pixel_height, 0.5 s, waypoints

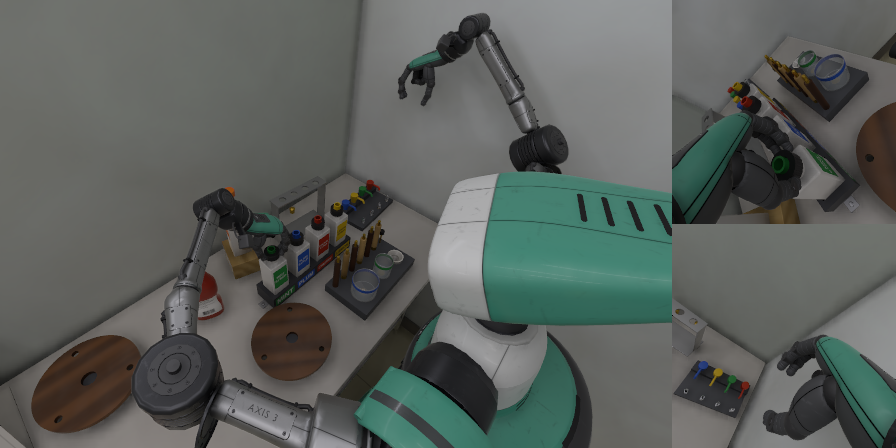R 249 339 906, 0 100 0, -74 0 67, 53, tips 15 13 124, 24 80 126, 7 81 125, -10 40 66, -22 39 59. L -124 611 523, -1 100 1, -81 0 -58, 31, tips 16 -24 124, 24 -69 125, 6 -72 125, -10 -42 56, -22 -42 51. Base. Camera 800, 5 69 72, 100 -7 0

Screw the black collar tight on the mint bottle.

R413096460500500500499t500500500i500500499m500501500r500500500l500500500 L270251189500612500485t500485496i499507499m500508498r499499499l501501501 B500500500
